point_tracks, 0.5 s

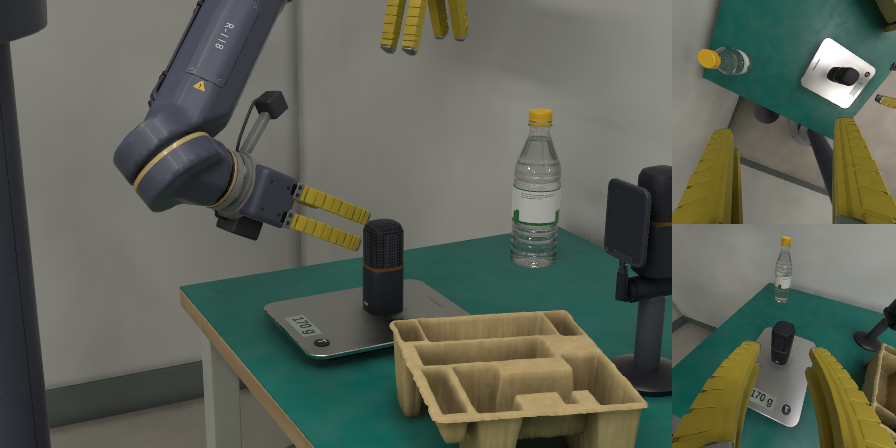R -4 -3 1197, 66 25 71, 67 23 -71, 60. L 115 -227 1364, 1 95 31, -53 27 -80, 110. Camera 1270, -1 -95 -31
0: (254.6, 191.2, 1.112)
1: (308.0, 212.4, 1.225)
2: (355.8, 228.4, 1.168)
10: (427.0, -51.4, 1.327)
11: (400.7, 52.4, 1.312)
12: (447.9, 38.8, 1.417)

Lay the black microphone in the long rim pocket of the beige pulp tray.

0: (259.7, 194.7, 1.119)
1: (312.5, 215.9, 1.232)
2: (359.8, 231.8, 1.175)
10: (427.0, -51.5, 1.327)
11: (400.7, 52.3, 1.312)
12: (447.9, 38.7, 1.417)
